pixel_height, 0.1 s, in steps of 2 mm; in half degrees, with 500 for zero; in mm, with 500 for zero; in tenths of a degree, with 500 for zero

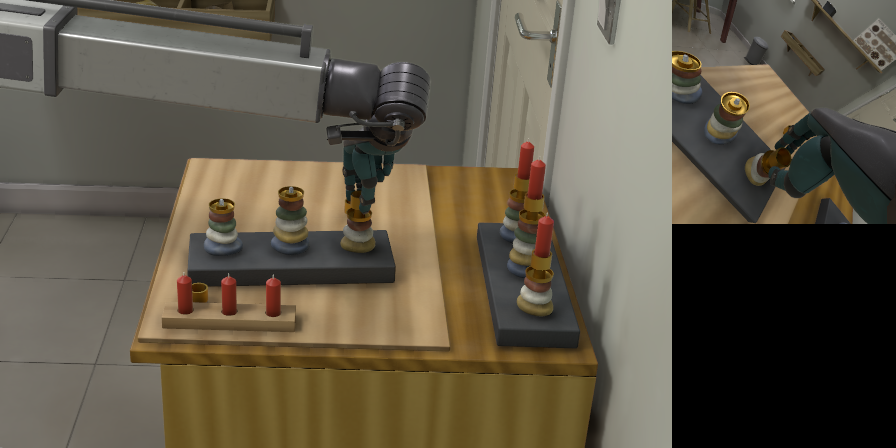R 54 742 1445, 0 100 0, -27 0 96, 23, tips 15 27 122, 24 65 123, 6 65 124, -8 32 78, -18 32 70. Base. Camera 1667, 1 48 88, 100 -3 0

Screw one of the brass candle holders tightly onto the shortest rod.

R359197462500536500484t501511497i499496499m500493497r500499498l500500499 B500500500
